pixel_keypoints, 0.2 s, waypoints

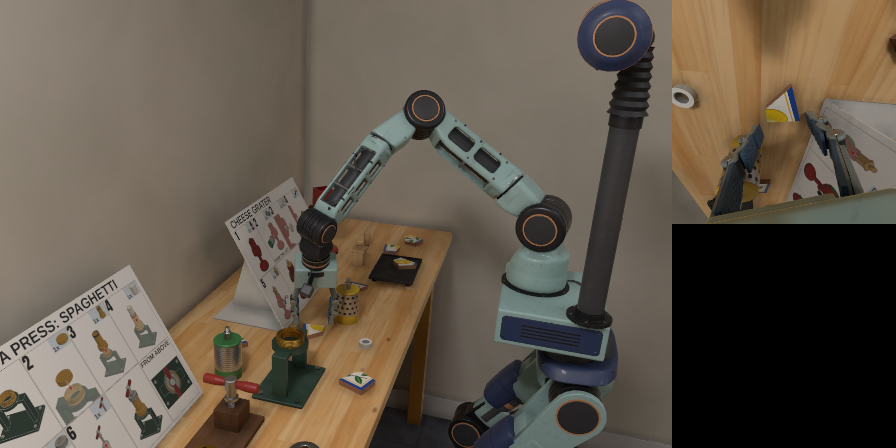R -54 222 1538, -5 77 64, -100 0 -7, 70. Base. Camera 782, 3 -94 -34

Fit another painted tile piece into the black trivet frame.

R478589503495641502459641502
